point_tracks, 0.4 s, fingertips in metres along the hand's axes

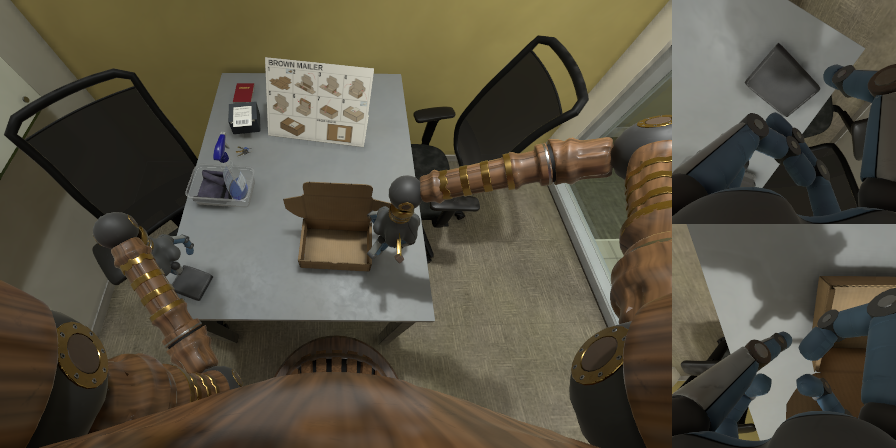R 174 59 963, 4 47 88, -67 -65 37, 14, tips 0 0 179, 34 0 132, 0 34 132, -34 0 133. L -485 145 923, 0 46 89, -34 83 -44, 125, tips 0 72 179, -26 0 113, 0 -72 179, 14 0 154. Base. Head 1 62. Camera 1004, 0 -46 -89
0: (395.5, 224.2, 0.857)
1: (394.2, 245.5, 0.957)
2: (386.2, 238.2, 0.969)
3 thumb: (0.000, 0.000, 0.179)
4 index: (0.034, 0.000, 0.132)
5 middle: (0.000, 0.034, 0.132)
6 ring: (-0.034, 0.000, 0.133)
10: (154.0, 256.5, 0.817)
11: (160.7, 293.4, 0.891)
12: (187.9, 250.2, 0.955)
13 thumb: (0.000, 0.072, 0.179)
14 index: (-0.026, 0.000, 0.113)
15 middle: (0.000, -0.072, 0.179)
16 ring: (0.014, 0.000, 0.154)
base: (0.000, 0.000, 0.000)
head: (0.018, 1.084)

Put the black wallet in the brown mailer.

3 thumb: (0.000, 0.001, 0.179)
10: (165.3, 263.6, 0.868)
11: (170.9, 298.0, 0.942)
12: (195.8, 256.6, 1.006)
14 index: (-0.026, 0.000, 0.114)
15 middle: (0.000, -0.073, 0.179)
16 ring: (0.016, 0.000, 0.152)
head: (0.019, 1.084)
